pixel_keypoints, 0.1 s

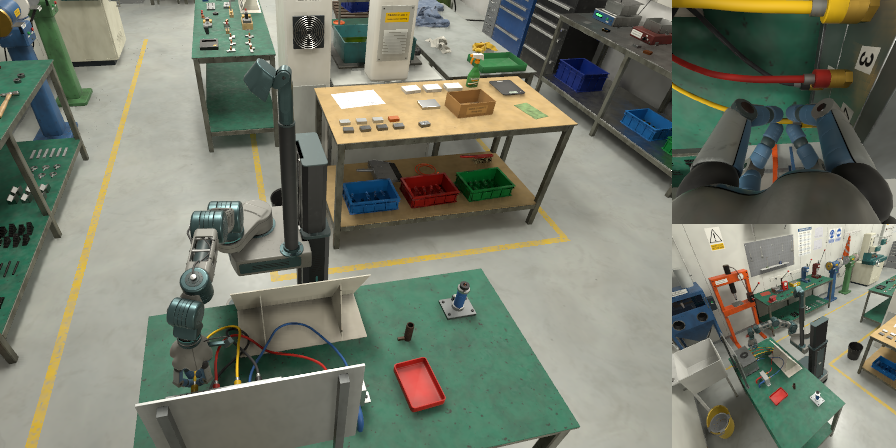R -394 427 1245, -10 80 59, -53 46 -71, 13, tips 0 -15 156, 17 0 157, 0 17 157, -15 0 156. Base. Camera 1271, 4 -75 -66

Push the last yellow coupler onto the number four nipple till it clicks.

R355686499361724495356731502t500512494i479500488m500479488r518500490 B500500500
